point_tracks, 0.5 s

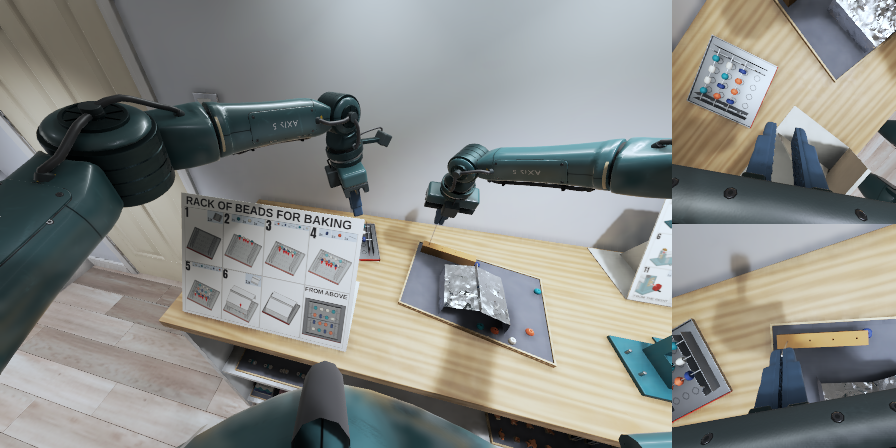R 283 -13 661, 8 52 85, 96 20 -21, 1. L 46 -39 548, 21 71 67, 20 64 -74, 18. Base. Camera 571, 0 -76 -65
0: (453.2, 190.5, 0.559)
1: (434.6, 217.5, 0.663)
2: (442.6, 219.0, 0.659)
10: (345.7, 159.0, 0.467)
11: (357.3, 211.1, 0.534)
12: (353.0, 201.2, 0.562)
base: (0.000, 0.000, 0.000)

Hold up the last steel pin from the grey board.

0: (463.4, 171.9, 0.524)
1: (436.9, 204.4, 0.626)
2: (444.7, 206.6, 0.623)
10: (346.0, 159.0, 0.467)
11: (357.6, 211.1, 0.534)
12: (353.2, 201.2, 0.562)
